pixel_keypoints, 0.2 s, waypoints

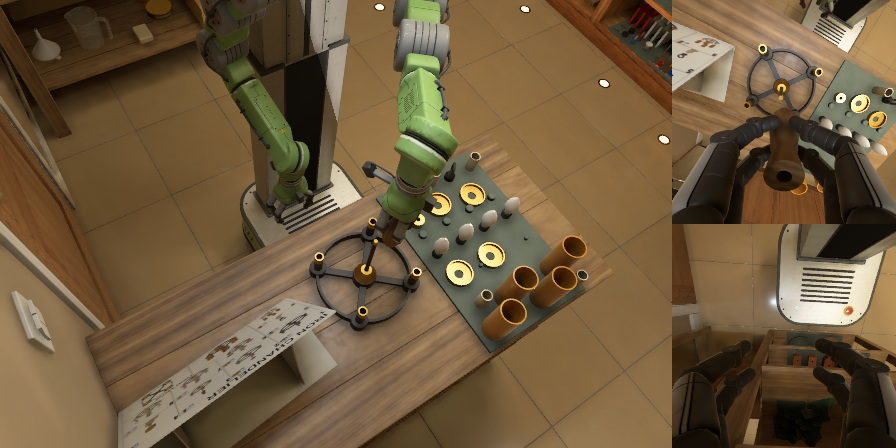R -132 -46 1527, -8 48 87, 80 -50 35, 70, tips 18 -43 147, 18 43 147, -18 43 147, -18 -43 147. L 116 1 1007, -7 47 88, 55 -72 43, 9, tips 19 12 146, 18 -12 146, -18 -12 147, -18 13 147. Base. Camera 2029, 8 -47 -88

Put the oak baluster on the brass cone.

R454441500440487499468463501t500500500i500500500m500500500r500500500 L566458510557501507553512510t500497499i500507498m500505498r500493497 B501499500
